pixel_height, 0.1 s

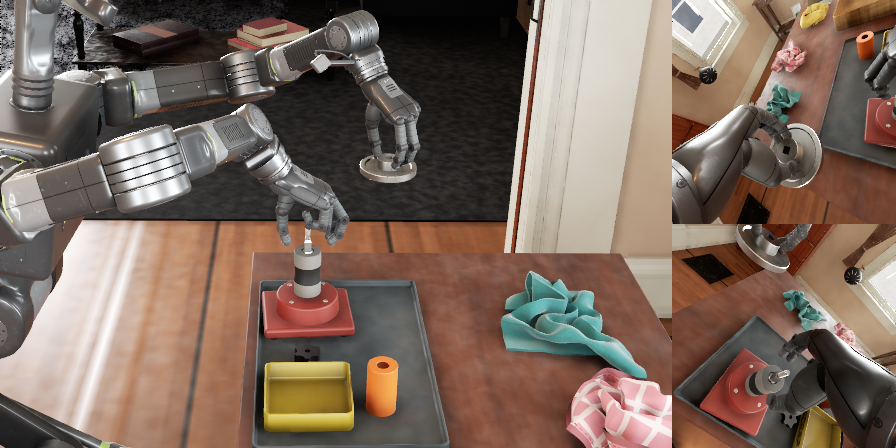R -28 781 1463, 0 100 1, 99 0 17, 57, tips 15 11 125, 24 83 125, 7 84 125, -10 40 65, -21 40 59. L 107 705 1626, 0 100 0, -74 0 68, 32, tips 15 -24 124, 24 -71 126, 6 -71 125, -10 -43 56, -22 -41 51. Base. Camera 945, 1 46 89, 100 -2 0

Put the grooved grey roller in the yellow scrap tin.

R306249140500500500488t500508500i500491500m500491500r500500500l501499500 L387154242500500500485t502469489i498517496m500515494r500501500l500500500
